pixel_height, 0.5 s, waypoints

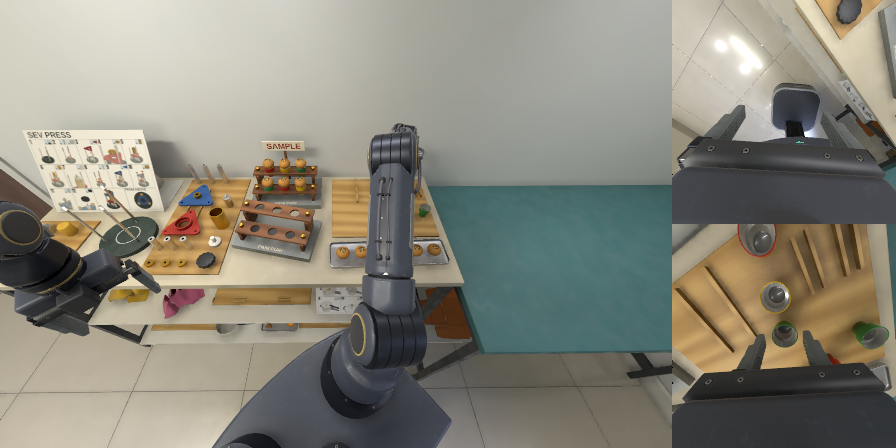R 211 613 682, 0 100 -1, 92 0 -38, 53. L -406 437 163, 0 100 0, 75 0 66, 110. Base. Head -41 50. Camera 687, 0 77 64, 100 0 0

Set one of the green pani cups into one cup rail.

R389194049 L119305250500500500500
